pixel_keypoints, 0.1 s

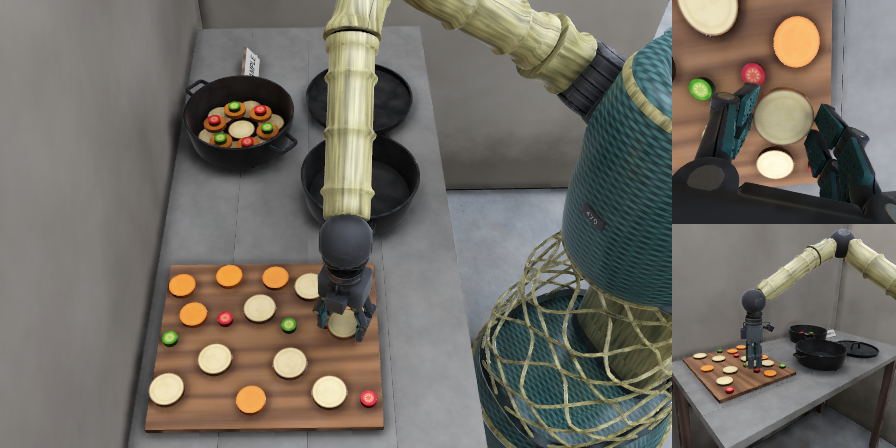R 15 172 1284, 0 63 78, 92 30 -25, 60. Base. Camera 1993, 0 -63 -78

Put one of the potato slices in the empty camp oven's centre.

R510542513491590511529611512 B500500500
